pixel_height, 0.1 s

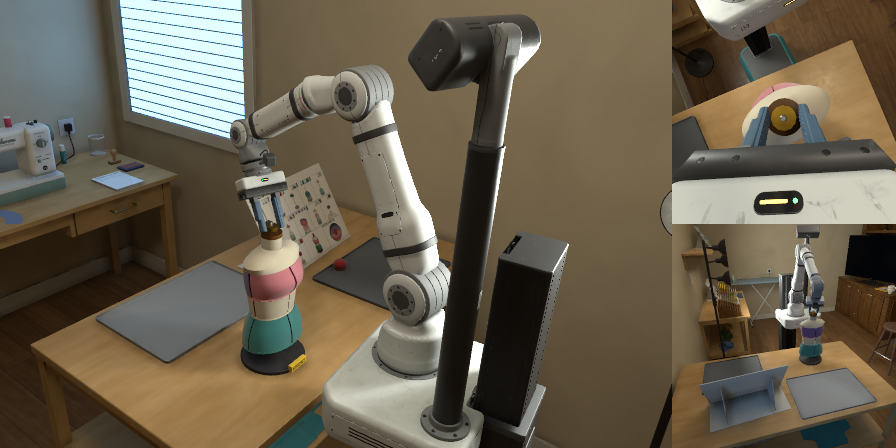R -132 595 1267, 28 88 -39, -81 0 -58, 37. Base. Camera 977, 2 42 91, 100 -4 0

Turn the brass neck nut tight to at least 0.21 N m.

R271224382500517500490 B500500500
